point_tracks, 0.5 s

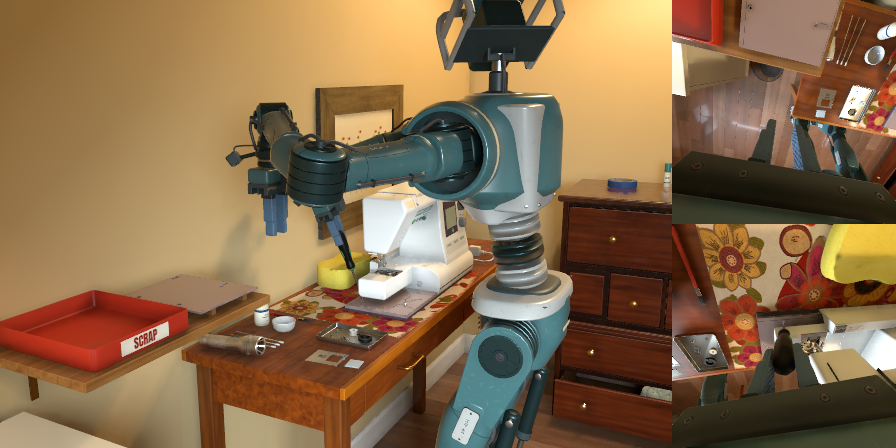R 12 41 1864, 34 91 21, 28 -31 91, 25. L -115 8 1324, 1 98 21, 51 -19 84, 23. Base. Camera 1382, -2 -98 -21
0: (323.9, 197.3, 1.839)
1: (337.0, 240.8, 1.843)
2: (341.5, 235.2, 1.885)
10: (273.5, 165.2, 1.299)
11: (281.8, 224.8, 1.343)
12: (268.8, 229.1, 1.306)
base: (0.000, 0.000, 0.000)

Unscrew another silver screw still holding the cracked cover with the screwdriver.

0: (324.5, 196.3, 1.838)
1: (337.9, 238.4, 1.854)
2: (340.7, 235.8, 1.872)
10: (273.6, 165.2, 1.299)
11: (281.9, 224.8, 1.343)
12: (268.9, 229.1, 1.306)
